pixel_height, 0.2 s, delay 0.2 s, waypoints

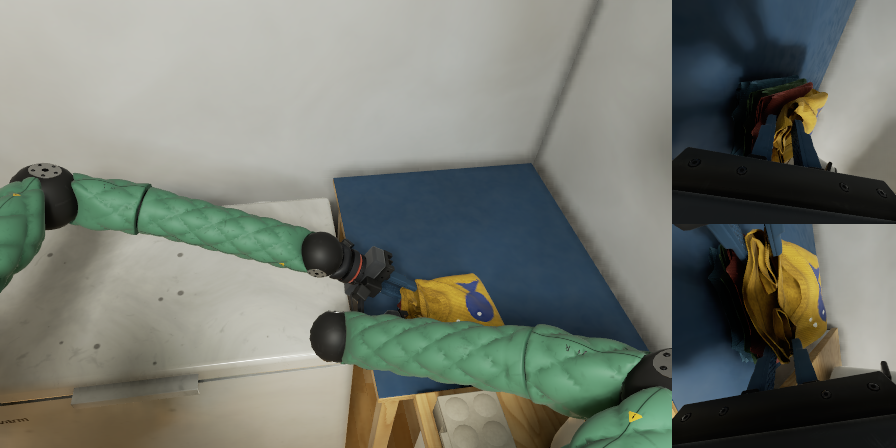R 187 862 516, 81 51 30, 50 -86 9, 22. L 168 862 631, 86 51 -2, 51 -86 9, 22. Camera 945, 2 73 69, 100 -3 0

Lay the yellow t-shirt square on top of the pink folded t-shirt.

R413334090500500500500 L398286090501500500500
